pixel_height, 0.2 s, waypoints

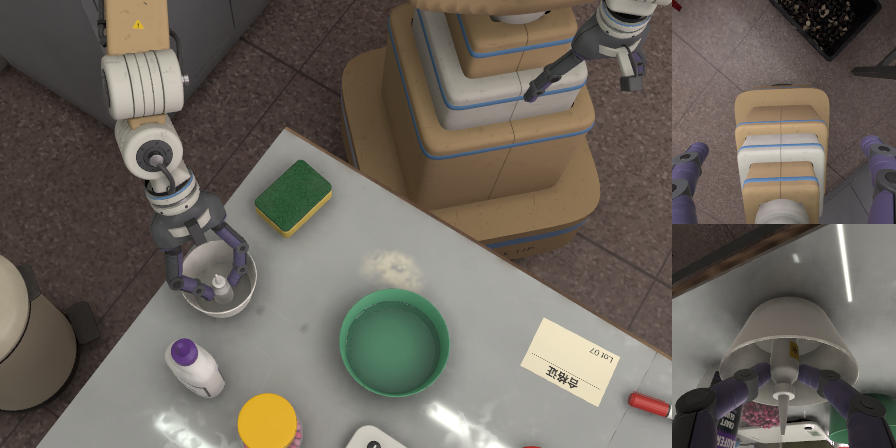R -140 1042 338, 26 87 -43, 86 0 52, 18, tips 0 -18 145, 0 18 146. L 348 982 603, 0 100 0, -98 0 -20, 126, tips 0 75 146, 0 -74 147. Camera 1089, 1 93 38, 100 -1 0

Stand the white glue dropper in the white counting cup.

R218283046500500500485t500509497i500486495 L584084107
